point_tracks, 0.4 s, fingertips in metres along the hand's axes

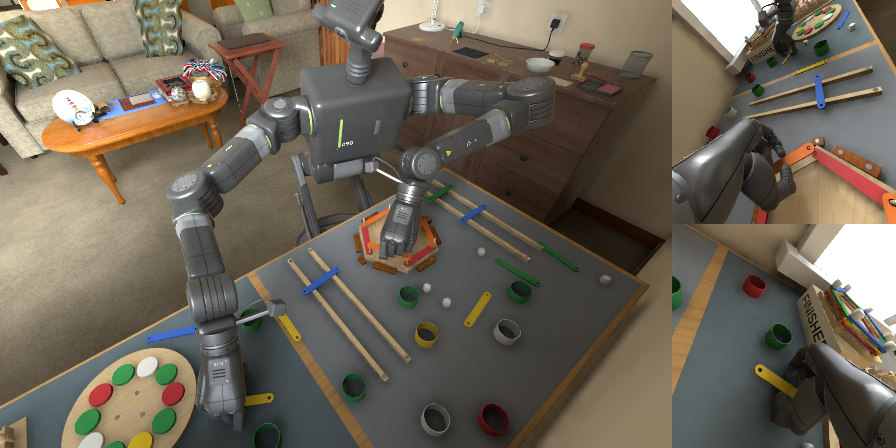R -167 328 586, 3 71 70, 13 70 -71, 13, tips 18 27 106, 17 67 108, 6 43 74, -10 40 66, -22 39 60. L 125 68 773, -1 69 72, 38 -66 64, 4, tips 18 -33 106, 18 -59 108, 7 -45 64, -10 -42 58, -22 -42 52. Base. Camera 637, -3 -71 -70
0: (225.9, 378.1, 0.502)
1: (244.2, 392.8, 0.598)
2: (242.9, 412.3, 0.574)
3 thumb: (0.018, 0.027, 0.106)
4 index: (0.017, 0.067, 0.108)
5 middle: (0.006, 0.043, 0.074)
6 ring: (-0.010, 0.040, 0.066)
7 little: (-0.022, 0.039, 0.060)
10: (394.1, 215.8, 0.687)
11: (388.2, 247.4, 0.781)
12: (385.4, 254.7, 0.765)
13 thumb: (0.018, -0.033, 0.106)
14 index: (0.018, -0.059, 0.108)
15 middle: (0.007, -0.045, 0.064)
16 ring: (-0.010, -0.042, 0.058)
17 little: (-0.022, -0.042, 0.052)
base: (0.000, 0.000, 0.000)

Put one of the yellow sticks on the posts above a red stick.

0: (226.0, 378.5, 0.503)
1: (244.2, 393.4, 0.598)
2: (243.0, 411.7, 0.577)
3 thumb: (0.018, 0.030, 0.106)
4 index: (0.017, 0.064, 0.108)
5 middle: (0.006, 0.044, 0.073)
6 ring: (-0.010, 0.041, 0.065)
7 little: (-0.021, 0.039, 0.060)
10: (393.7, 217.6, 0.690)
11: (387.9, 249.6, 0.783)
12: (385.6, 255.6, 0.770)
13 thumb: (0.018, -0.035, 0.105)
14 index: (0.019, -0.056, 0.106)
16 ring: (-0.010, -0.042, 0.057)
17 little: (-0.021, -0.041, 0.053)
